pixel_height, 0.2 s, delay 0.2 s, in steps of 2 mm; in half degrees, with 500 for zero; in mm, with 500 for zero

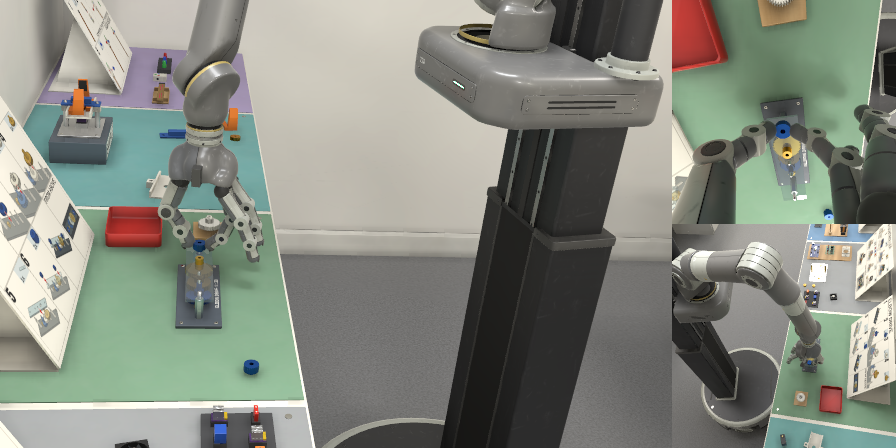R -166 668 1312, 0 100 0, 100 0 -5, 16, tips 0 -22 176, 30 95 176, 0 17 178, -30 94 177. Camera 1502, 4 43 90, 100 -10 0

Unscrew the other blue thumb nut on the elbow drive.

R200236417500471500508t500495500m500504500r500500500
